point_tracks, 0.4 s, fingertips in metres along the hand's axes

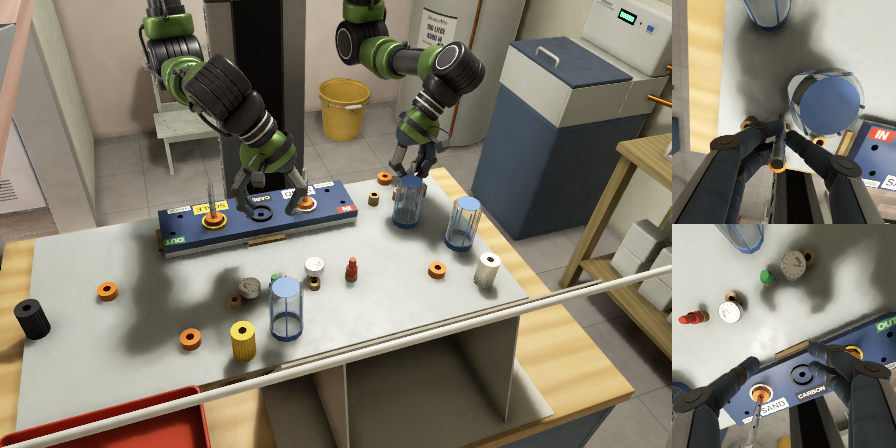R -116 -30 919, -6 75 66, -100 -6 -2, 52, tips 0 -35 145, 12 34 147, -12 34 147. L 153 -101 1085, -5 75 66, -89 27 -38, 0, tips 0 9 145, 12 -9 147, -12 -5 146. Base. Camera 722, 5 -75 -66
0: (267.1, 148.7, 0.840)
1: (289.4, 207.1, 0.920)
2: (248.5, 204.8, 0.919)
3 thumb: (0.000, -0.035, 0.145)
4 index: (0.012, 0.034, 0.147)
5 middle: (-0.012, 0.034, 0.147)
10: (417.6, 124.1, 1.006)
11: (404.6, 175.7, 1.081)
12: (412.6, 173.4, 1.089)
13 thumb: (0.000, 0.009, 0.145)
14 index: (0.012, -0.009, 0.147)
15 middle: (-0.012, -0.005, 0.146)
base: (0.000, 0.000, 0.000)

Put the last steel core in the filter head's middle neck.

0: (227.1, 201.3, 0.789)
1: (252.7, 262.7, 0.861)
2: (212.5, 252.4, 0.874)
10: (418.2, 103.2, 0.976)
11: (405.1, 158.0, 1.051)
12: (413.4, 155.8, 1.058)
13 thumb: (0.000, 0.005, 0.144)
14 index: (0.012, -0.005, 0.145)
15 middle: (-0.012, -0.002, 0.146)
